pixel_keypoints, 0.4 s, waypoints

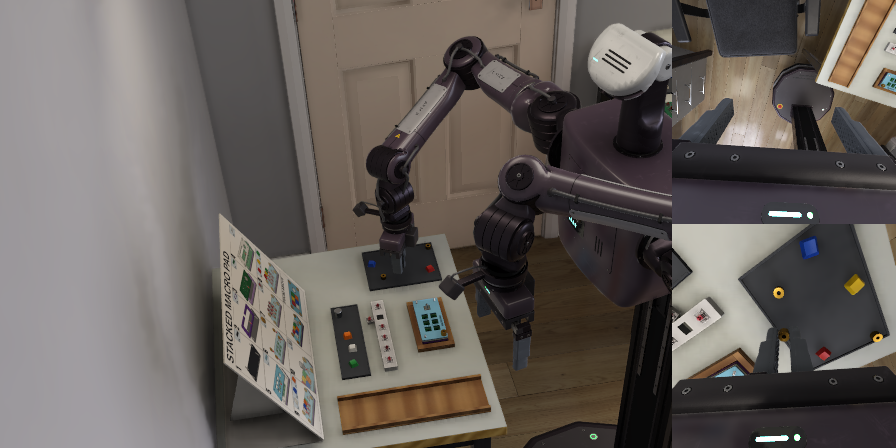R 145 95 2157, 9 76 64, 35 -63 69, 11. L 255 170 1450, 9 76 65, -33 -59 74, 110. Base. Camera 1532, -9 -76 -65

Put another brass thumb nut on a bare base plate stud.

R563500484568565485564554484 L666579499645622500684707500 B500500500
